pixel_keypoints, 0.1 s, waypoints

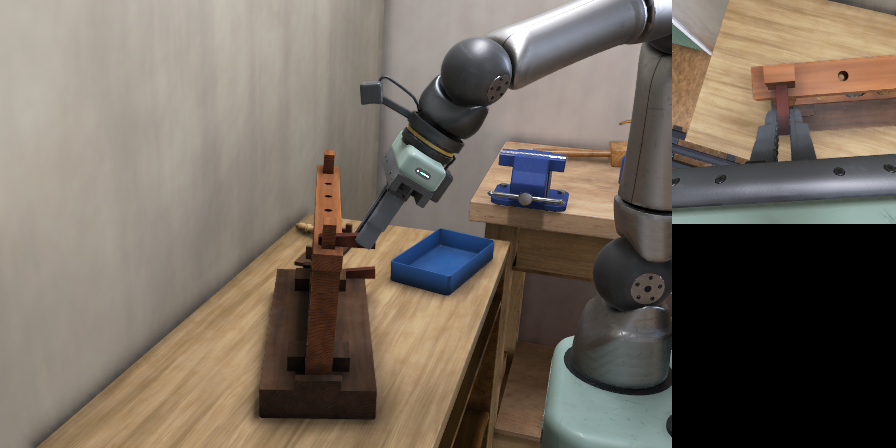R 37 12 930, -53 80 29, -2 -34 94, 11. Base. Camera 568, 2 -94 -34

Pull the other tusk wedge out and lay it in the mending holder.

R579374496533511504531502493 B500500500
